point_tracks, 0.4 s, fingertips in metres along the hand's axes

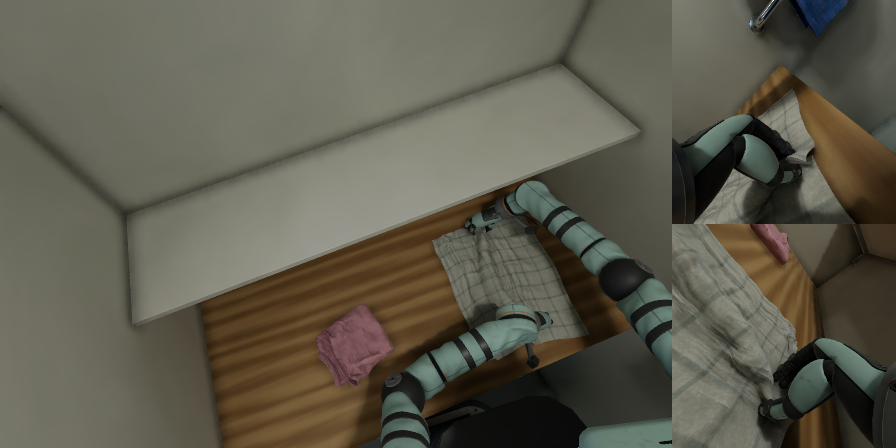R 422 22 1096, 7 41 91, -99 11 3, 26, tips 12 7 105, 17 45 105, 3 45 105. L 500 274 934, 12 51 85, -89 43 -13, 8, tips 12 -24 104, 18 -43 105, 3 -46 105. Base. Camera 1003, -11 -51 -85
0: (486.7, 212.9, 0.987)
1: (482.0, 229.4, 1.095)
2: (466.8, 231.0, 1.096)
3 thumb: (0.012, 0.007, 0.105)
4 index: (0.017, 0.045, 0.105)
5 middle: (0.003, 0.045, 0.105)
10: (546.7, 315.5, 0.832)
11: (524.6, 331.7, 0.932)
12: (533.5, 326.7, 0.936)
13 thumb: (0.012, -0.024, 0.104)
14 index: (0.018, -0.043, 0.105)
15 middle: (0.003, -0.046, 0.105)
base: (0.000, 0.000, 0.000)

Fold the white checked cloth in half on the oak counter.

0: (486.7, 213.5, 0.990)
1: (479.7, 230.2, 1.099)
2: (469.0, 231.4, 1.100)
3 thumb: (0.013, 0.015, 0.104)
4 index: (0.017, 0.037, 0.103)
5 middle: (0.003, 0.038, 0.104)
10: (546.3, 315.5, 0.834)
11: (525.6, 331.1, 0.935)
12: (532.0, 327.5, 0.938)
13 thumb: (0.013, -0.033, 0.105)
14 index: (0.018, -0.039, 0.104)
15 middle: (0.003, -0.038, 0.105)
